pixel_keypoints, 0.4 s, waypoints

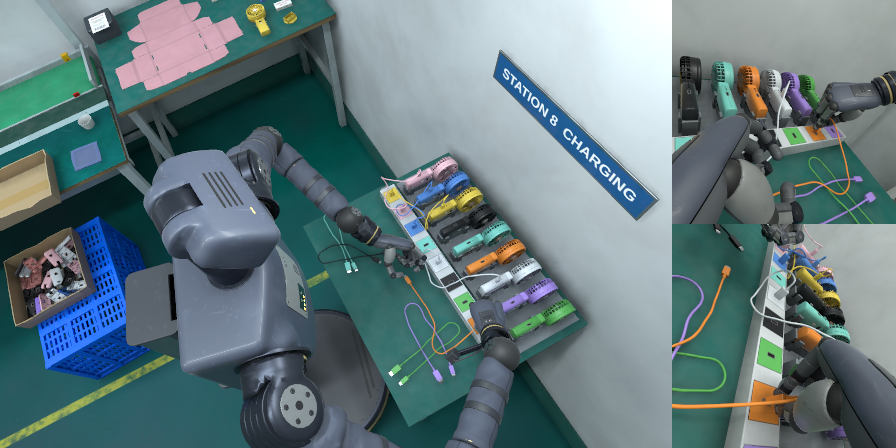R 380 252 1131, 31 34 89, -17 -90 40, 0, tips 9 40 124, 17 54 126, 6 45 62, -10 43 56, -22 42 51. L 198 141 1157, 32 95 7, -95 32 -4, 15, tips 17 -26 107, 17 -68 108, 7 -43 74, -10 -40 66, -22 -39 60. Base. Camera 1224, -14 -45 -88

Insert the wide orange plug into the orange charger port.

R641633505643653502640637505t510534483i507464480r500500500l501499500 L559514500565581500580573500t500500501i500501500m500500500l500500500
